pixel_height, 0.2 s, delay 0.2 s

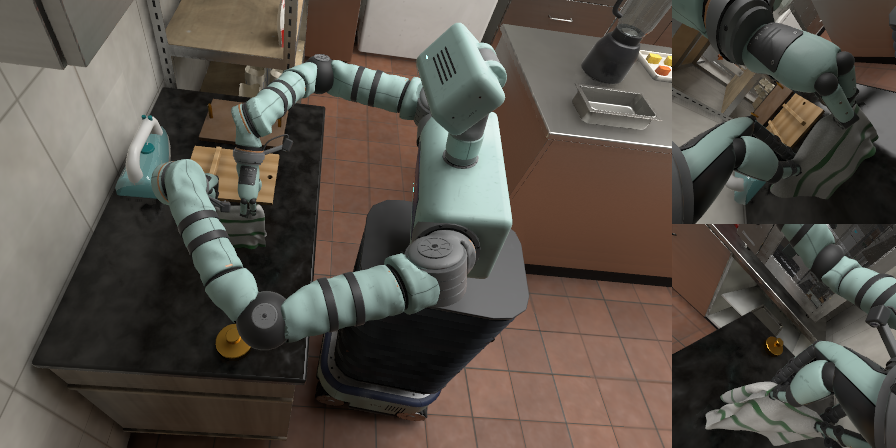R -98 746 596, 0 100 1, -7 1 -100, 0, tips 11 31 105, 18 42 105, 3 44 105. L -187 745 601, 0 100 0, -7 0 -100, 0, tips 14 -29 106, 19 -40 105, 4 -39 104. Base. Camera 935, 10 79 61, 99 -12 0

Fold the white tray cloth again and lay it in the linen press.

R250202219500500500500t504522492i499488495m501493497 L209196220500500500500t501477491i496514493m500504498 B500500500
